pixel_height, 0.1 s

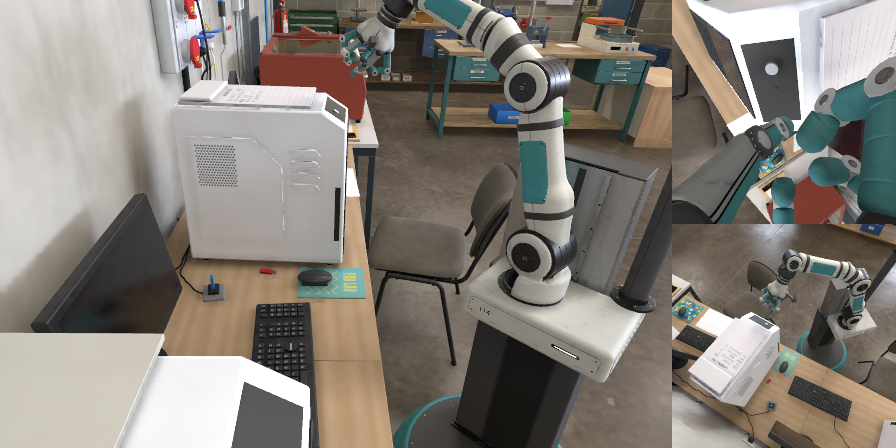R 56 266 1305, -48 86 19, -31 -36 88, 20, tips 0 0 147, 26 -8 108, 16 21 108, -16 22 108, -26 -8 108. Camera 859, 1 49 87, 100 -2 0

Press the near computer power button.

done
